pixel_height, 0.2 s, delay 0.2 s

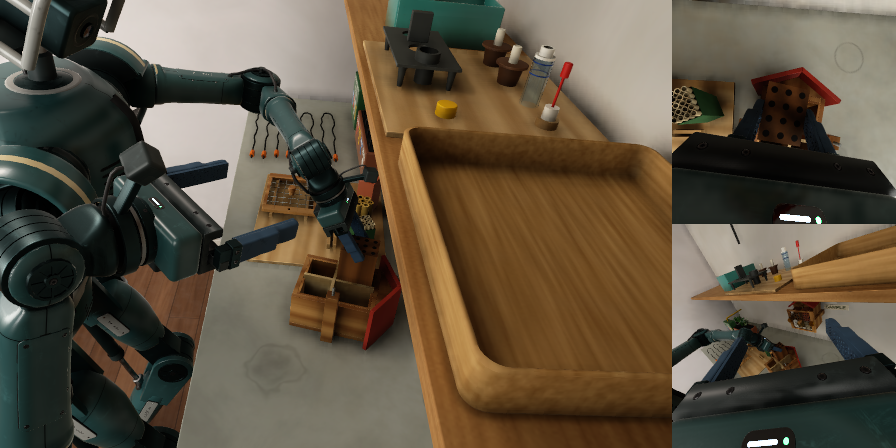R -57 317 457, 71 13 69, 69 7 -72, 110. L 119 653 811, 54 83 -11, -20 0 -98, 53. Base. Camera 822, 6 60 80, 99 -11 0

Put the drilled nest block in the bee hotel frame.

R248198505 L357260130500500500490 B500500500
